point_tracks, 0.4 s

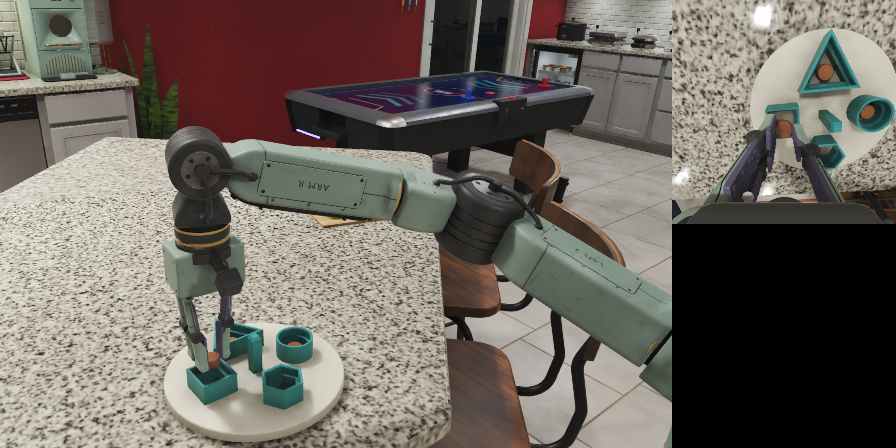R -160 157 741, -3 92 38, 83 -19 52, 20. Base. Camera 514, 2 -92 -38
0: (203.6, 261.8, 0.695)
1: (194.1, 351.2, 0.730)
2: (224.1, 341.6, 0.751)
base: (0.000, 0.000, 0.000)

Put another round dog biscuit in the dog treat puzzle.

0: (204.4, 273.0, 0.701)
1: (195.5, 360.9, 0.737)
2: (224.1, 351.6, 0.757)
